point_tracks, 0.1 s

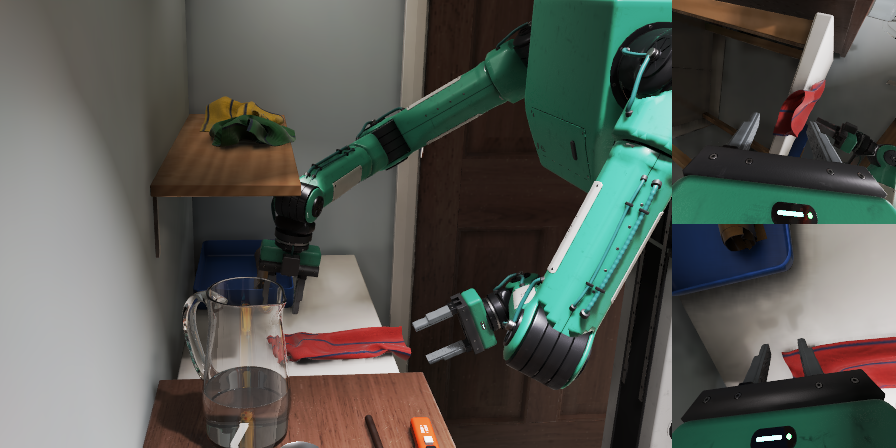R -103 155 1407, -16 95 28, 98 13 14, 40. L 170 220 1379, -92 40 2, -37 -82 -43, 70. Base. Camera 618, 2 -96 -30
0: (290.6, 245.2, 1.373)
1: (265.7, 302.3, 1.403)
2: (296.9, 305.9, 1.411)
10: (484.5, 315.0, 1.377)
11: (417.9, 322.1, 1.360)
12: (433.1, 358.5, 1.399)
base: (0.000, 0.000, 0.000)

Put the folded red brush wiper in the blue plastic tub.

0: (290.7, 245.2, 1.373)
1: (265.8, 302.3, 1.402)
2: (297.1, 305.8, 1.411)
10: (485.2, 321.6, 1.380)
11: (418.2, 324.4, 1.365)
12: (432.3, 363.8, 1.396)
